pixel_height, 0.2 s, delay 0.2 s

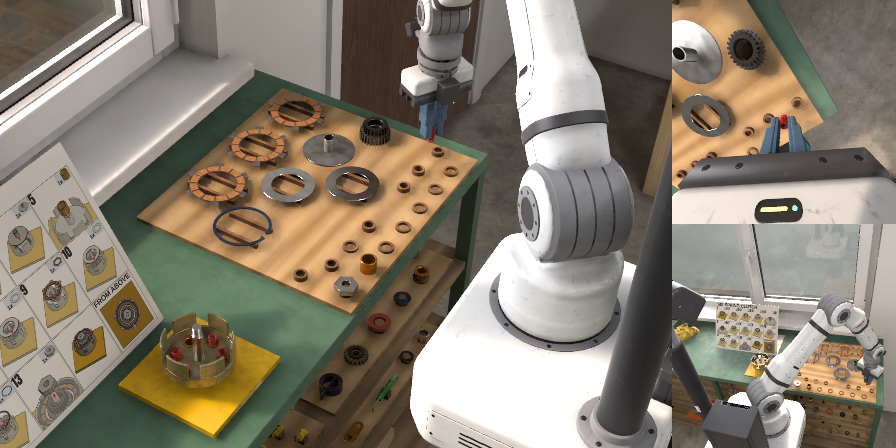R 183 1114 1506, -1 100 0, 88 1 48, 11. Base. Camera 1192, 1 66 75, 100 -2 0

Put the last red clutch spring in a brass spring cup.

R396147095500500500496 B500500500
